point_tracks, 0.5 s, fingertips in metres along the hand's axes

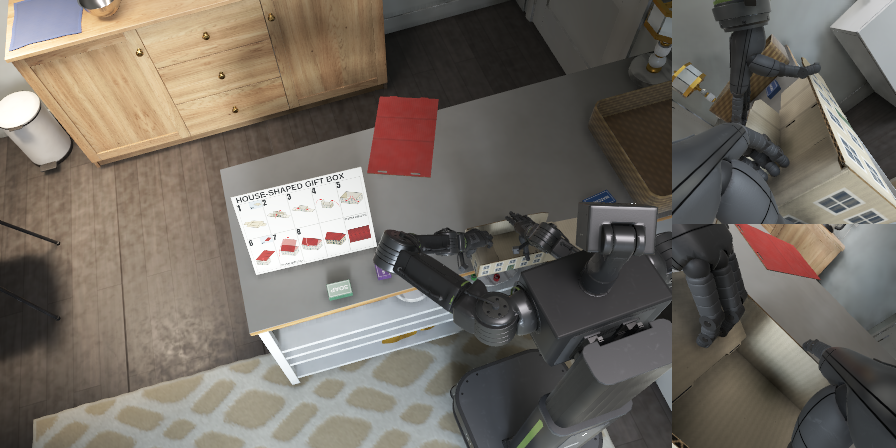R 580 56 1877, 12 52 84, -22 -81 54, 81, tips 14 -32 89, 22 122 80, 4 134 78, -15 122 82, -32 104 71. L 456 84 1886, 25 38 89, -86 51 2, 55, tips 13 -5 104, 18 -73 105, 4 -73 106, -11 -74 102, -23 -75 91. Base. Camera 2518, -12 -50 -86
0: (523.4, 220.5, 1.776)
1: (524.0, 253.8, 1.850)
2: (511.8, 227.5, 1.905)
3 thumb: (0.014, -0.032, 0.089)
4 index: (0.022, 0.122, 0.080)
5 middle: (0.004, 0.134, 0.078)
6 ring: (-0.015, 0.122, 0.082)
7 little: (-0.032, 0.104, 0.071)
10: (476.8, 235.9, 1.779)
11: (467.8, 255.3, 1.887)
12: (488.2, 243.2, 1.885)
13 thumb: (0.013, -0.005, 0.104)
14 index: (0.018, -0.073, 0.105)
15 middle: (0.004, -0.073, 0.106)
16 ring: (-0.011, -0.074, 0.102)
17 little: (-0.023, -0.075, 0.091)
base: (0.000, 0.000, 0.000)

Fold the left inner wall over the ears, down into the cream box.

0: (523.3, 221.3, 1.779)
1: (524.0, 254.4, 1.853)
2: (511.7, 228.1, 1.907)
3 thumb: (0.012, -0.031, 0.090)
4 index: (0.022, 0.121, 0.080)
5 middle: (0.004, 0.135, 0.078)
6 ring: (-0.015, 0.120, 0.085)
7 little: (-0.032, 0.105, 0.071)
10: (479.5, 235.4, 1.791)
11: (468.9, 256.4, 1.893)
12: (485.8, 248.9, 1.896)
13 thumb: (0.013, -0.017, 0.104)
14 index: (0.018, -0.067, 0.105)
15 middle: (0.003, -0.071, 0.105)
16 ring: (-0.011, -0.068, 0.102)
17 little: (-0.023, -0.068, 0.092)
